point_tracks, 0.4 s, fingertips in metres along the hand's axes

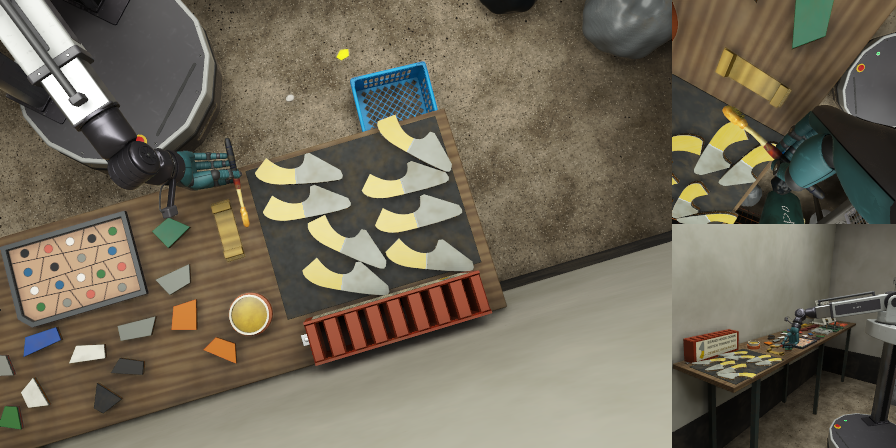R -208 -98 1272, 92 -11 39, -38 10 92, 6, tips 15 38 122, 21 61 122, 5 56 123, -12 56 119, -28 56 107. Base. Camera 2144, 0 -9 -100
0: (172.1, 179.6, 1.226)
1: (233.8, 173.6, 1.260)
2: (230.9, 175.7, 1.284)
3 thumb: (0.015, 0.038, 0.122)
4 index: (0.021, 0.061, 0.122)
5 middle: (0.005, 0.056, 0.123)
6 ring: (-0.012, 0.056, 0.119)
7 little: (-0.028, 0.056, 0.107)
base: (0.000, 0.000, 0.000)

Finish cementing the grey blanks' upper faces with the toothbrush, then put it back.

0: (160.5, 188.2, 1.217)
1: (222.6, 182.1, 1.254)
2: (220.5, 183.6, 1.273)
3 thumb: (0.015, 0.051, 0.116)
4 index: (0.021, 0.057, 0.121)
5 middle: (0.005, 0.046, 0.118)
